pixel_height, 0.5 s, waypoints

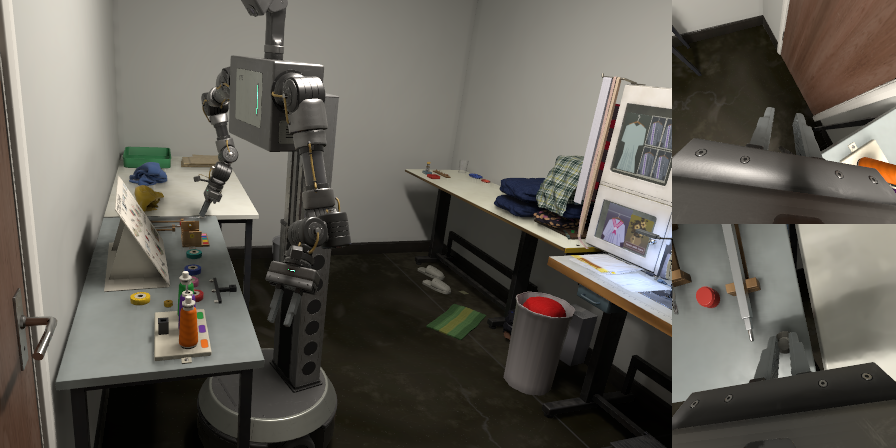R -536 725 2198, -37 92 -13, -31 0 95, 15. L -74 564 1015, -21 77 -61, -95 0 32, 28. Base. Camera 750, 3 31 95, 100 -9 0

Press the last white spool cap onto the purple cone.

R184201083500499500492 L279318186500501500500 B500500500
